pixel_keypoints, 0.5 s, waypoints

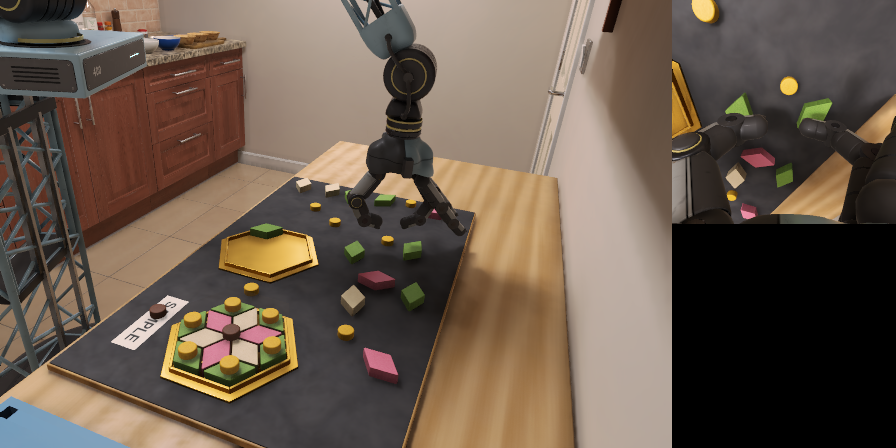R 102 3 903, -6 89 46, 99 1 12, 33, tips 0 -30 158, 30 125 157, 0 27 160, -30 121 160. Camera 478, 5 -89 -46

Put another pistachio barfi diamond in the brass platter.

R588425504566513508592517497t500500500i500501500m500500500r500504496
